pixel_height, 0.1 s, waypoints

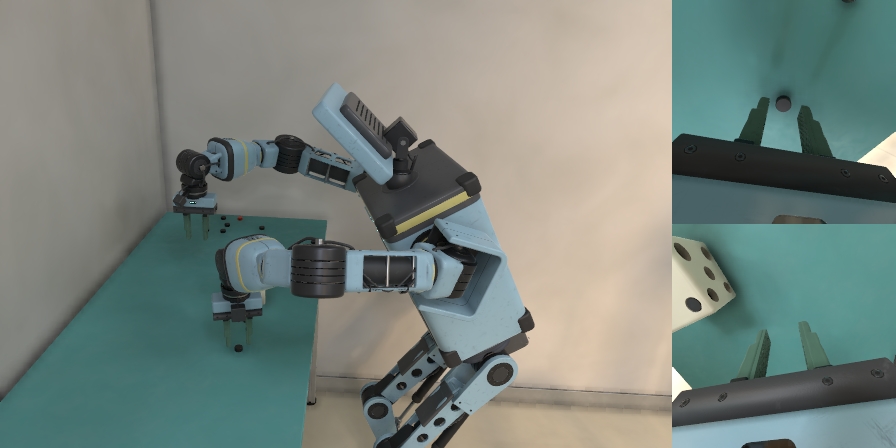R -364 633 1382, -1 100 0, -100 -1 1, 36. L -196 756 1064, 1 100 0, 97 -1 25, 36. Base. Camera 786, 2 39 92, 100 -5 0

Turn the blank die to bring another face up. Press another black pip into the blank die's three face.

R196234153501499500500 L238343017499499499500 B500500500
